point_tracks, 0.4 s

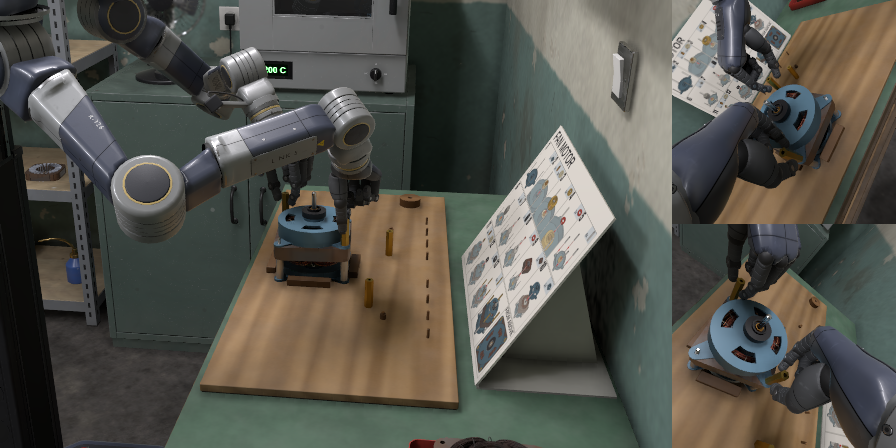R 14 -4 1331, -2 92 38, 17 -37 91, 8, tips 15 30 124, 16 64 126, 7 43 69, -10 40 62, -22 41 56. L -92 -50 1436, -2 92 39, -77 -26 58, 9, tips 15 -30 125, 15 -64 126, 7 -43 69, -10 -40 64, -22 -39 57. Base. Camera 643, 2 -92 -39
0: (345.2, 151.6, 1.285)
1: (342.1, 224.1, 1.318)
2: (344.8, 217.8, 1.344)
3: (0.015, 0.030, 0.124)
4: (0.016, 0.064, 0.126)
5: (0.007, 0.043, 0.069)
6: (-0.010, 0.040, 0.062)
7: (-0.022, 0.041, 0.056)
10: (283.5, 130.3, 1.389)
11: (278.0, 193.0, 1.444)
12: (289.7, 196.9, 1.428)
13: (0.015, -0.030, 0.125)
14: (0.015, -0.064, 0.126)
15: (0.007, -0.043, 0.069)
16: (-0.010, -0.040, 0.064)
17: (-0.022, -0.039, 0.057)
base: (0.000, 0.000, 0.000)

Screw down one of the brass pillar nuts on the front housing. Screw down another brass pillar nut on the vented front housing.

0: (345.5, 150.8, 1.285)
1: (348.0, 221.9, 1.324)
2: (340.7, 217.9, 1.340)
3: (0.015, 0.034, 0.125)
4: (0.017, 0.057, 0.125)
5: (0.007, 0.043, 0.074)
6: (-0.010, 0.040, 0.066)
7: (-0.021, 0.039, 0.060)
10: (283.9, 130.6, 1.389)
11: (278.4, 195.4, 1.435)
12: (290.7, 195.1, 1.437)
13: (0.015, -0.033, 0.124)
14: (0.015, -0.059, 0.125)
15: (0.006, -0.043, 0.075)
16: (-0.010, -0.040, 0.066)
17: (-0.021, -0.039, 0.059)
